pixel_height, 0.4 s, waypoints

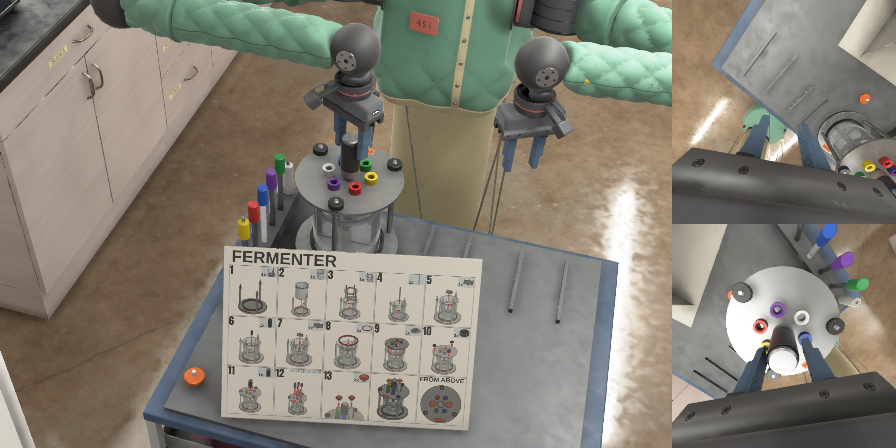R 54 1035 1326, 0 100 0, -69 0 73, 48. L 357 1015 1260, 0 100 0, -98 0 -22, 40. Base. Camera 1304, 2 68 73, 100 -2 0

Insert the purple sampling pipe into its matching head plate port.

R349122321500500500500 L519162289500500500500 B500500500
